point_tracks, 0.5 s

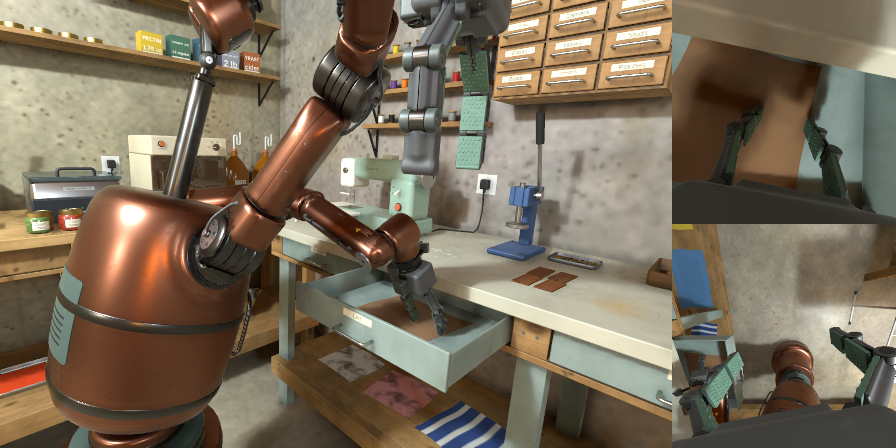R 101 -47 332, -3 98 20, -53 15 -83, 138. L 227 240 923, 35 82 46, 60 18 -78, 73. Camera 1200, 4 -98 -20
0: (461.0, 25.6, 0.309)
1: (467.8, 168.0, 0.398)
2: (416.6, 173.7, 0.267)
10: (413.9, 283.2, 0.868)
11: (441.1, 326.2, 0.887)
12: (411.8, 312.0, 0.959)

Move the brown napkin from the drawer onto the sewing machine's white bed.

0: (461.6, 25.7, 0.309)
1: (468.3, 168.1, 0.398)
2: (417.3, 173.9, 0.267)
10: (403.5, 288.1, 0.842)
11: (429.6, 331.7, 0.865)
12: (403.8, 318.5, 0.928)
